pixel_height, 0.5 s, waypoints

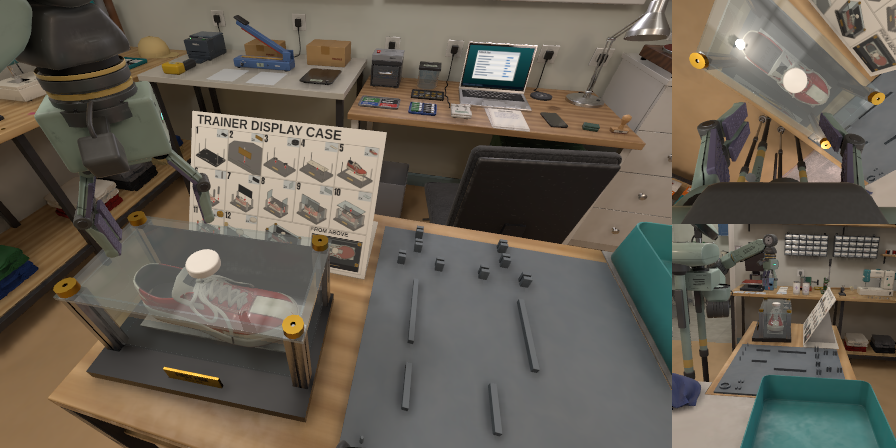R -204 244 278, 1 100 1, 90 -1 43, 90. Base. Head 9 41. Camera 534, 0 66 75, 100 0 0

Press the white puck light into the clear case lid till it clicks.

R158222293500500500500 B500500500
